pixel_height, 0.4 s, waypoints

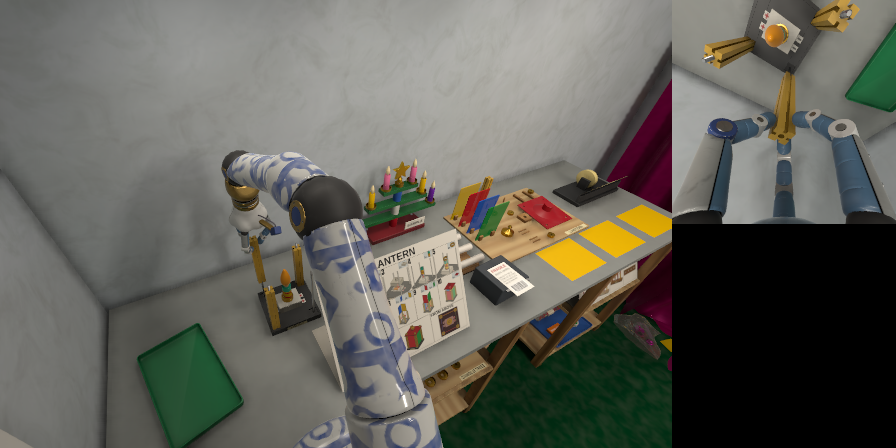R -215 606 638, -8 98 15, -90 -1 -43, 22, tips 0 -19 145, 17 10 146, -17 10 146. Base. Camera 855, 1 65 76, 100 -1 0

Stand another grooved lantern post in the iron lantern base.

R254254199499502499485t500506497i488495494m509495496 B500500500
